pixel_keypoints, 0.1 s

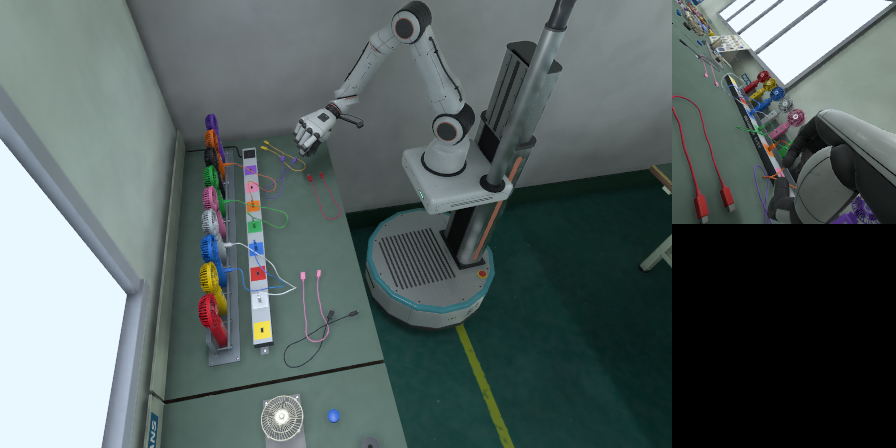R -123 -262 1567, -51 76 41, -37 23 -90, 6, tips 25 47 154, 25 87 157, 9 61 105, -14 57 94, -31 55 85. Base. Camera 1137, -1 -64 -77

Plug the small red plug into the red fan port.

R483359500470399500468401500t500500500i499500500m500500499r500500499l500500499 B500500500
